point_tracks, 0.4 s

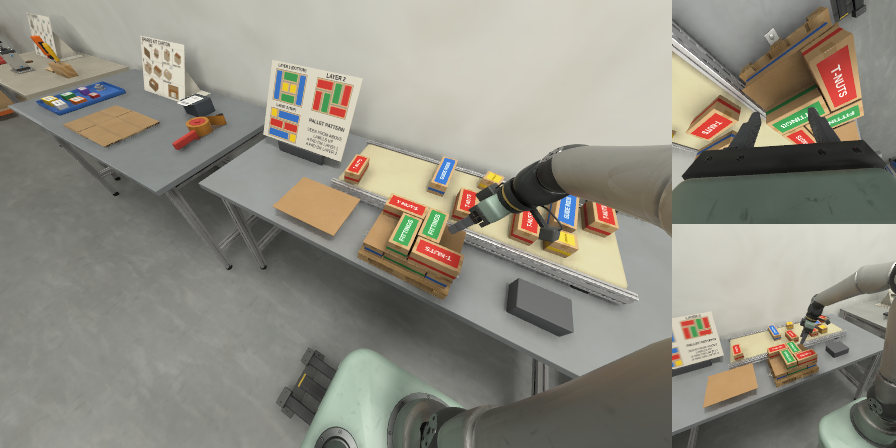R 321 -2 560, -26 39 88, -85 35 -40, 68. Base. Camera 550, 0 -63 -78
0: (508.4, 199.1, 0.454)
1: (473.7, 216.5, 0.578)
2: (452.0, 228.5, 0.543)
base: (0.000, 0.000, 0.000)

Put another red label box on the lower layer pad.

0: (505.5, 183.2, 0.484)
1: (480.9, 208.4, 0.601)
2: (453.6, 212.3, 0.580)
